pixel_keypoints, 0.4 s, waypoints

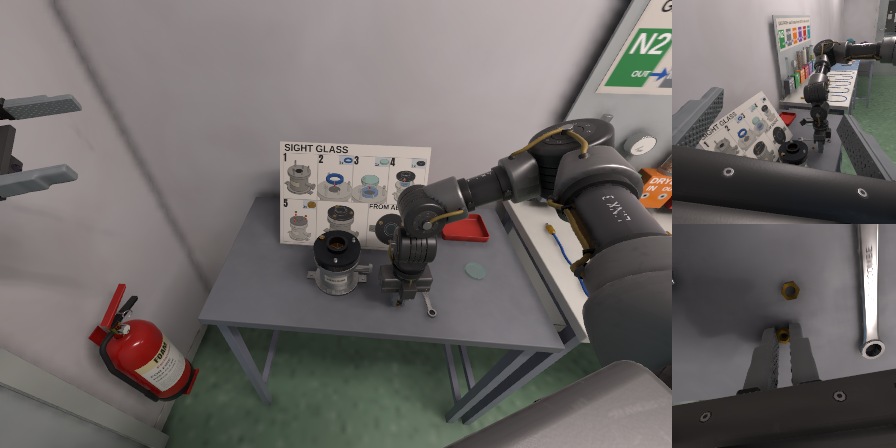R 156 194 704, 0 73 68, 100 -2 2, 12. L -340 -109 350, 94 -26 22, 33 85 -41, 110. Base. Camera 635, 0 -73 -68

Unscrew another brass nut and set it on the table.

R569569499551614499570613500 L124397499 B500500500
